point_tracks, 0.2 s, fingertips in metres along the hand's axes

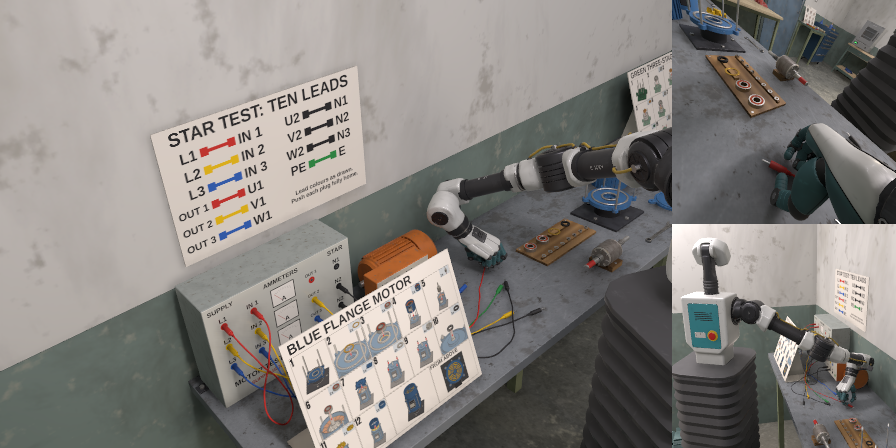R 409 106 1668, 18 71 68, 91 14 -38, 11, tips 17 29 106, 18 65 108, 7 43 74, -10 40 66, -22 39 60. Base. Camera 1004, -9 -85 -52
0: (484.3, 231.0, 1.586)
1: (479.2, 261.0, 1.674)
2: (490.4, 262.8, 1.662)
3 thumb: (0.017, 0.029, 0.106)
4 index: (0.018, 0.065, 0.108)
5 middle: (0.007, 0.043, 0.074)
6 ring: (-0.010, 0.040, 0.066)
7 little: (-0.022, 0.039, 0.060)
base: (0.000, 0.000, 0.000)

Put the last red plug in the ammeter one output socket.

0: (484.3, 234.6, 1.596)
1: (479.2, 264.1, 1.684)
2: (490.3, 265.9, 1.672)
5 middle: (0.007, 0.043, 0.075)
7 little: (-0.021, 0.039, 0.059)
